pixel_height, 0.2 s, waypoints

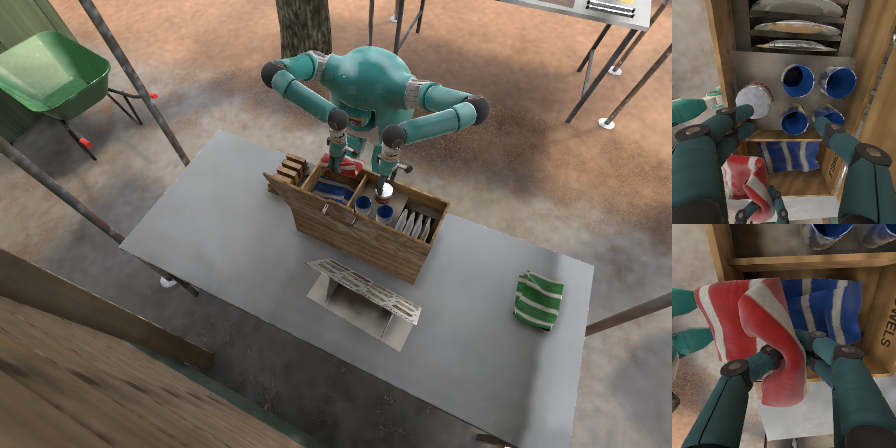R -26 1101 886, -2 100 -4, -47 -5 -88, 1, tips 0 -1 144, 12 16 147, -12 18 145. L 145 1051 757, -2 100 -5, -48 -6 -88, 66, tips 0 43 146, 12 -41 146, -12 -41 147. Base. Camera 1382, -3 87 49, 100 3 0

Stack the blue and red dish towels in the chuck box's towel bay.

R331182237502500499499t500514493i500487495m500492497 L384183331500500500501t500500500i500499501m500500500 B500500500
